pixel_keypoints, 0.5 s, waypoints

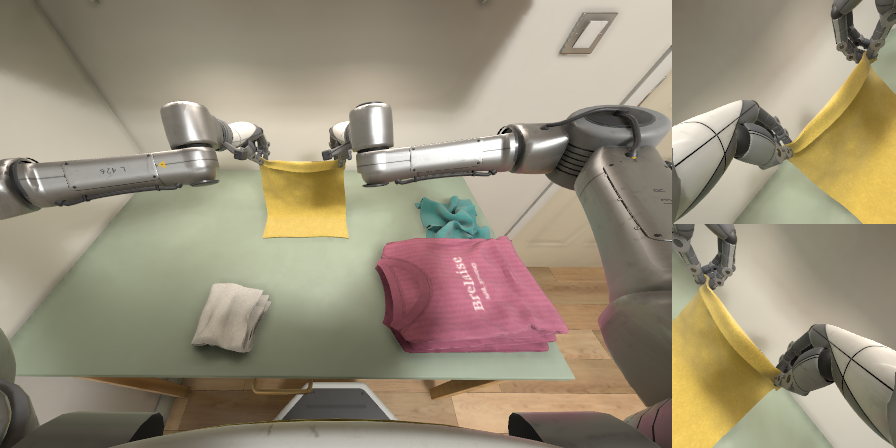R 14 -175 651, 1 42 91, -34 -85 40, 0, tips 18 46 134, 24 63 133, 9 61 138, -11 55 131. L -214 -176 652, 0 42 91, -35 85 -40, 0, tips 19 -53 133, 25 -68 135, 5 -67 135, -11 -64 131. Base. Head 0 49. Camera 1330, 0 -66 -76

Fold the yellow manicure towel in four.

R504365600505414587503406585t504535482i499487495m497482491 L416366599427414587431406585t503472484i498518494m500510496 B500500500 E499500
